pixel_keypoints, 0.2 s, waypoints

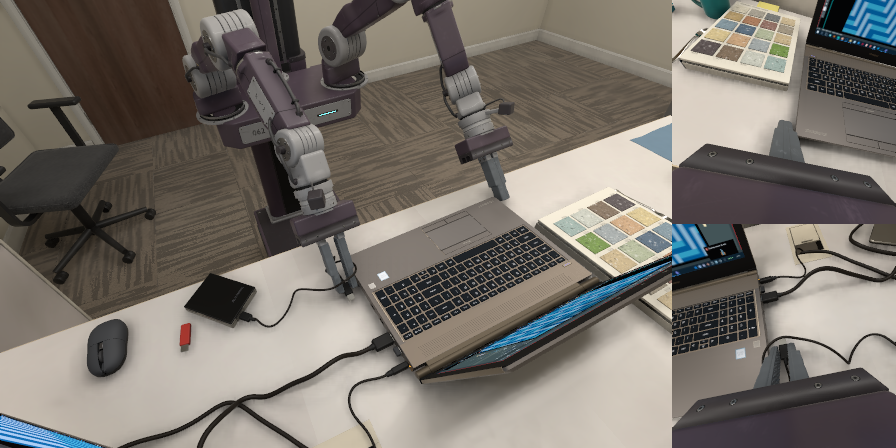R 17 109 636, 31 93 18, -91 34 -24, 15. L 374 -65 777, 35 94 3, -91 35 -24, 0. Camera 555, -8 -70 -71

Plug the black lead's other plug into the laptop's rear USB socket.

R489497505513584502503590507 L645381500
